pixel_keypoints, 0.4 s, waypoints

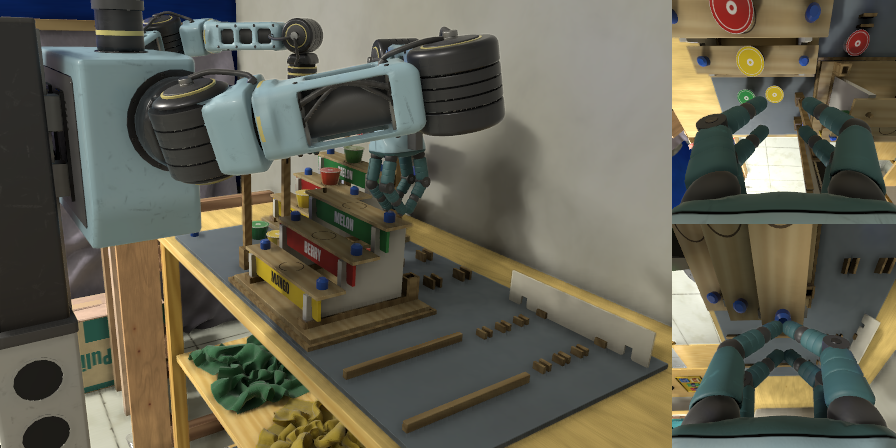R 99 -32 961, 3 97 25, 84 -16 51, 0, tips 19 -8 131, 19 6 130, -19 6 131, -19 -7 131. L -71 -162 1254, -3 95 32, 52 28 -80, 35, tips 18 26 131, 19 -25 131, -19 -26 131, -19 26 131. Base. Camera 477, 3 -95 -31

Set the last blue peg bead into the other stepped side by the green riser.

R554329462537447463562442480t500485501i500517501m500517500r500485500 L404349546403437541403426549t500500500i500499500m500499500r500501500 B500500500
